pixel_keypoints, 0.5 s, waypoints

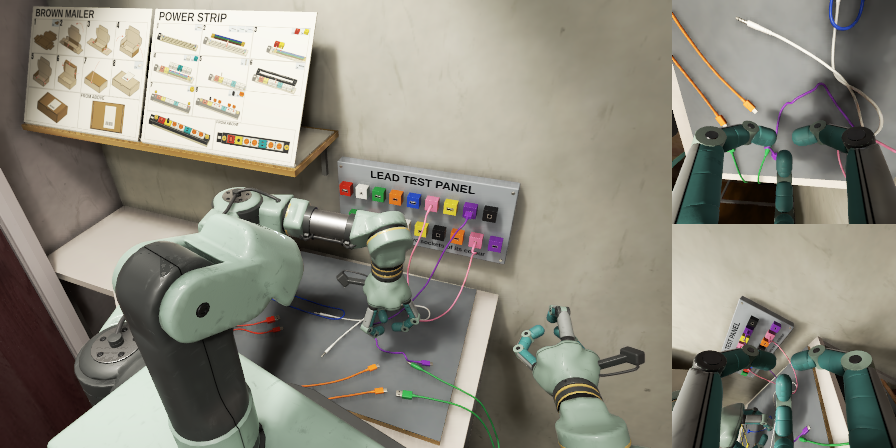R 362 169 773, 17 -45 88, 4 89 45, 20, tips 0 -18 132, 15 9 133, -16 9 132. L 105 216 948, 6 83 56, -21 -54 82, 20, tips 0 19 133, 16 -9 132, -16 -9 132. Base. Camera 799, -6 -83 -56

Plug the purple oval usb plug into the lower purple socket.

R730726500713631498709663501t500500500i500500500m500500500 L566605481568657483560681483t500500500i501500500m499500500 B500500500
